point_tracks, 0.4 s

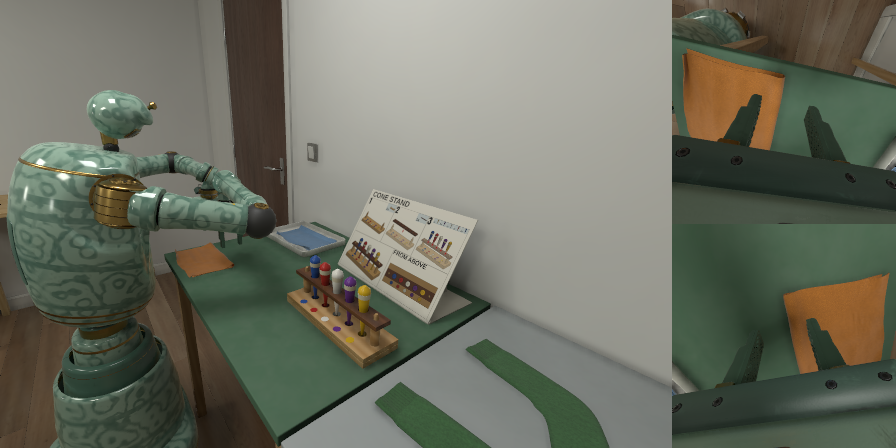R -368 64 1139, -4 95 31, -80 16 -58, 50. L -498 8 1300, -3 95 31, 81 -16 57, 49. Base. Camera 520, 2 -95 -32
0: (228.1, 208.5, 1.101)
1: (240.0, 239.4, 1.159)
2: (220.4, 243.3, 1.119)
10: (208.3, 195.9, 1.263)
11: (219.6, 223.7, 1.320)
12: (201.9, 226.5, 1.280)
base: (0.000, 0.000, 0.000)

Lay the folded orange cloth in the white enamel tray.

0: (227.9, 219.5, 1.110)
1: (237.5, 250.2, 1.163)
2: (222.6, 253.3, 1.132)
10: (208.7, 205.6, 1.269)
11: (218.0, 233.3, 1.321)
12: (204.4, 235.5, 1.291)
